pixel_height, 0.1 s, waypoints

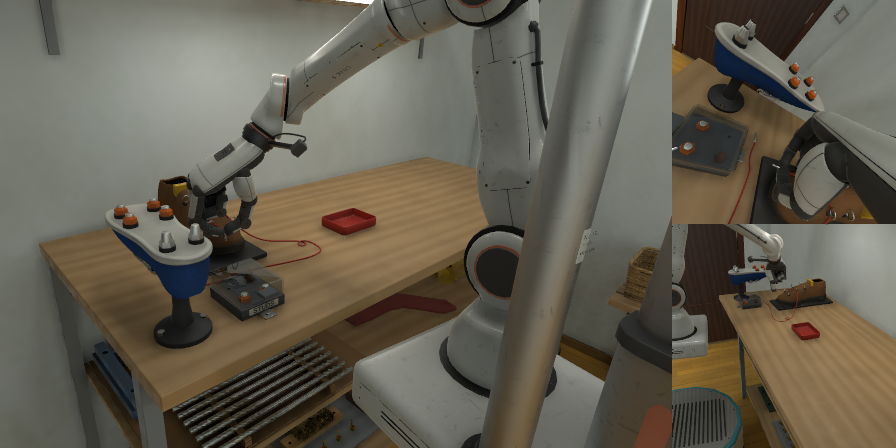R -208 368 830, -3 99 12, -90 2 -43, 0, tips 25 54 155, 27 74 157, 9 62 96, -14 59 85, -31 57 78. Base. Camera 445, 2 37 93, 100 -4 0

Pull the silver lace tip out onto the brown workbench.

R235226095489484496500t500504498i500496498m500501497r500501497l501501497 B500501500
